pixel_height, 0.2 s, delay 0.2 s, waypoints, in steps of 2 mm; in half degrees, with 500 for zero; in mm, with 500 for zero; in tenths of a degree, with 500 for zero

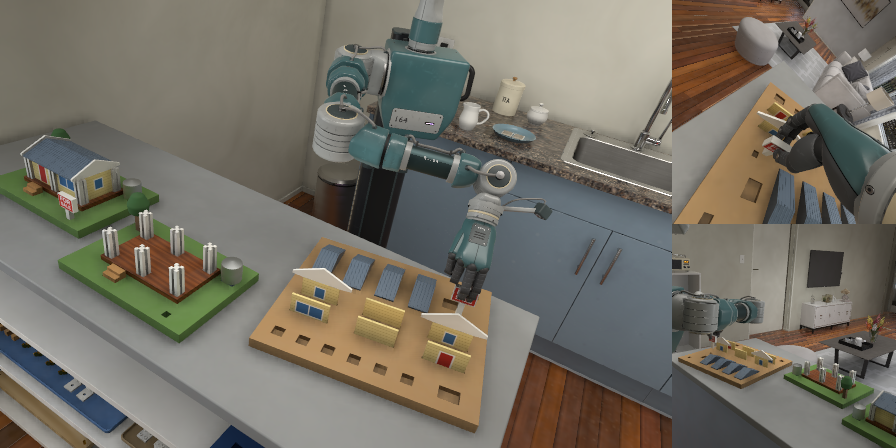R 345 564 723, 0 100 -1, -33 -1 -94, 10, tips 15 33 125, 23 58 125, 6 58 126, -10 41 63, -22 39 57. Base. Camera 1538, 8 53 85, 99 -15 0

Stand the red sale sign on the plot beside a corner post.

R400273504502500500490t500503500i500499499m500499499r500500500l500500500 B500500500
